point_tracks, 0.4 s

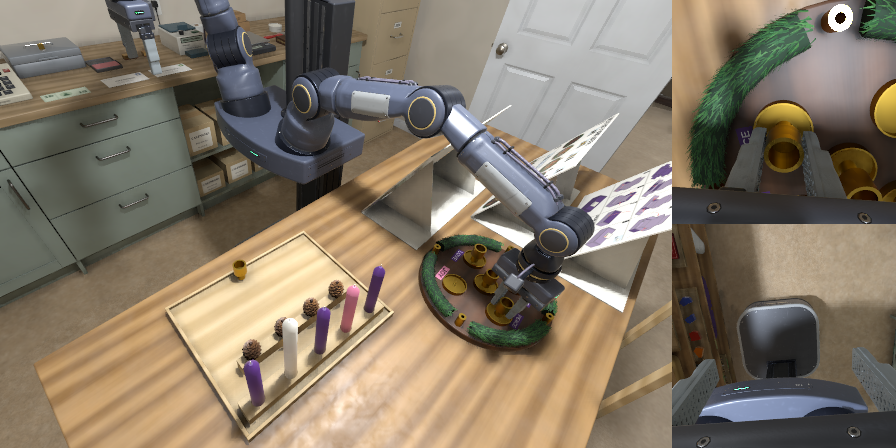R -441 -376 775, -8 71 70, -71 -53 46, 110. L 355 172 711, -9 72 69, -53 -62 58, 28. Base. Camera 643, 9 -71 -69
0: (124.0, -2.8, 0.691)
1: (155.7, 68.0, 0.745)
2: (130.0, 50.5, 0.804)
10: (531.8, 269.3, 0.628)
11: (494.5, 296.1, 0.725)
12: (513.3, 313.7, 0.697)
base: (0.000, 0.000, 0.000)

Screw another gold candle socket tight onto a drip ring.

0: (124.1, -2.8, 0.691)
1: (155.7, 68.0, 0.745)
2: (130.0, 50.5, 0.804)
10: (531.3, 269.1, 0.630)
11: (503.4, 296.7, 0.728)
12: (504.2, 313.3, 0.697)
